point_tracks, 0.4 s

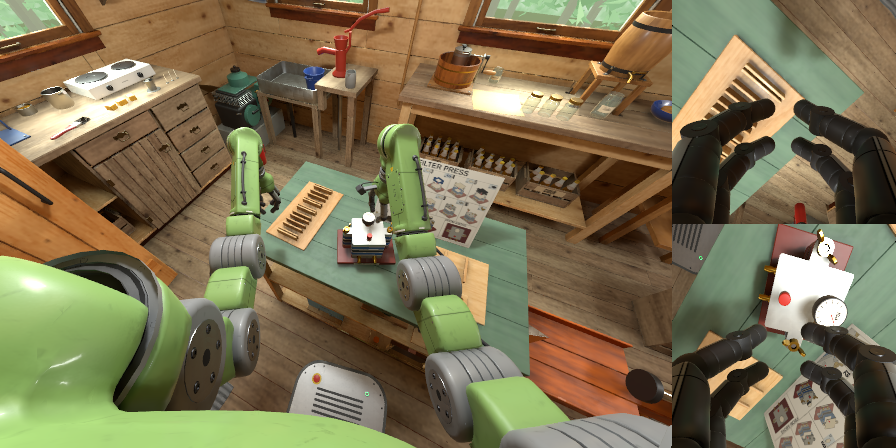R 142 -35 723, 0 59 81, -27 -78 57, 27, tips 18 -21 147, 18 22 147, -18 22 146, -18 -22 146. L -241 -61 809, 0 59 80, -97 18 -14, 14, tips 18 15 146, 18 -15 146, -18 -15 147, -18 15 147. Base. Camera 834, 0 -60 -80
0: (387.0, 184.3, 0.626)
1: (382.9, 217.7, 0.710)
2: (377.2, 206.5, 0.737)
3: (0.018, -0.021, 0.147)
4: (0.018, 0.022, 0.147)
5: (-0.018, 0.022, 0.146)
6: (-0.018, -0.022, 0.146)
10: (257.2, 180.4, 0.713)
11: (261.5, 206.6, 0.807)
12: (271.4, 204.9, 0.811)
13: (0.018, 0.015, 0.146)
14: (0.018, -0.015, 0.146)
15: (-0.018, -0.015, 0.147)
16: (-0.018, 0.015, 0.147)
base: (0.000, 0.000, 0.000)

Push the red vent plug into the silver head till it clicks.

done
